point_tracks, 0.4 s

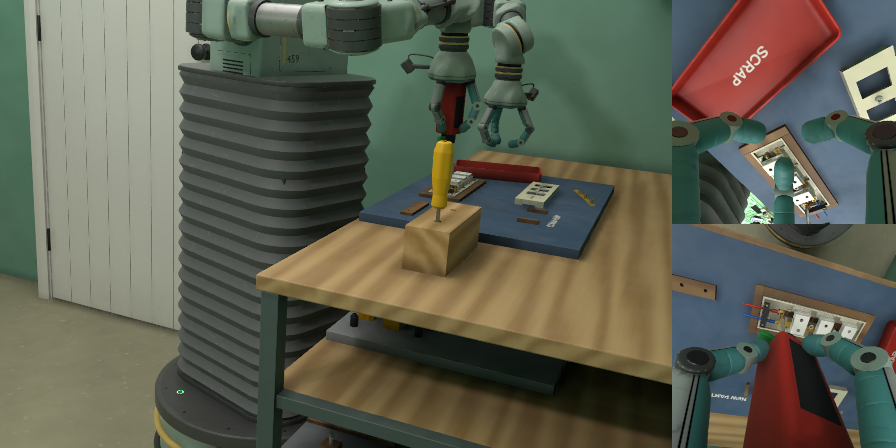R 230 -203 1560, -2 95 31, 64 -22 73, 37, tips 0 -23 144, 24 12 146, -27 11 146. L 372 -177 1727, -5 96 27, 90 16 -39, 34, tips 0 25 133, 22 -13 132, -22 -12 133. Base. Camera 1180, 6 -96 -27
0: (451.4, 64.1, 1.523)
1: (439.9, 125.4, 1.539)
2: (454.7, 121.9, 1.581)
3: (0.000, -0.023, 0.144)
4: (0.024, 0.012, 0.146)
5: (-0.027, 0.011, 0.146)
10: (505.3, 91.6, 1.694)
11: (511.1, 146.5, 1.717)
12: (487.6, 143.5, 1.738)
13: (0.000, 0.025, 0.133)
14: (0.022, -0.013, 0.132)
15: (-0.022, -0.012, 0.133)
base: (0.000, 0.000, 0.000)

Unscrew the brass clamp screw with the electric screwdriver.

0: (452.0, 61.8, 1.522)
1: (442.2, 122.7, 1.544)
2: (453.2, 120.0, 1.575)
3: (0.000, 0.002, 0.131)
4: (-0.011, -0.006, 0.123)
5: (0.012, -0.007, 0.121)
10: (505.7, 91.9, 1.695)
11: (511.5, 146.7, 1.717)
12: (487.9, 143.7, 1.738)
14: (0.022, -0.013, 0.133)
15: (-0.021, -0.012, 0.133)
